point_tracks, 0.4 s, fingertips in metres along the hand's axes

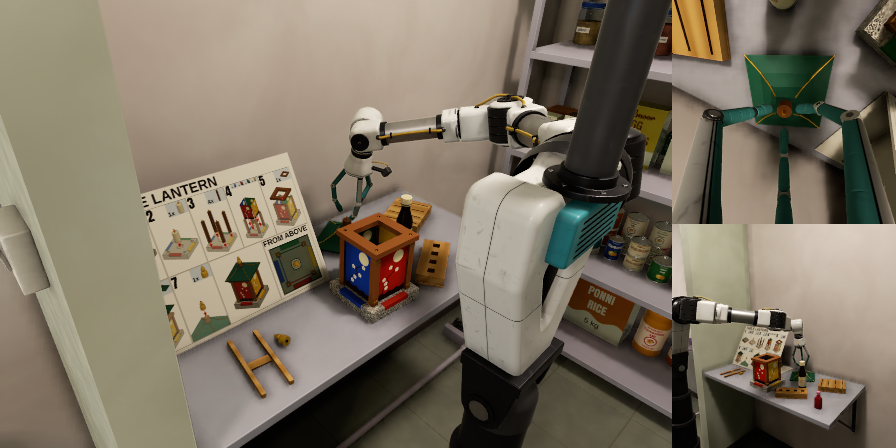R 41 -39 1448, -14 77 63, -75 33 -58, 41, tips 0 -27 200, 23 14 199, -23 14 200. Base. Camera 808, 1 -86 -50
0: (355.2, 177.3, 1.373)
1: (355.8, 206.8, 1.466)
2: (341.1, 213.2, 1.430)
3 thumb: (0.000, -0.027, 0.200)
4 index: (0.023, 0.014, 0.199)
5 middle: (-0.023, 0.014, 0.200)
base: (0.000, 0.000, 0.000)

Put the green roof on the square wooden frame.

0: (352.9, 185.9, 1.391)
1: (353.7, 214.5, 1.484)
2: (338.9, 221.1, 1.448)
4 index: (0.024, 0.014, 0.199)
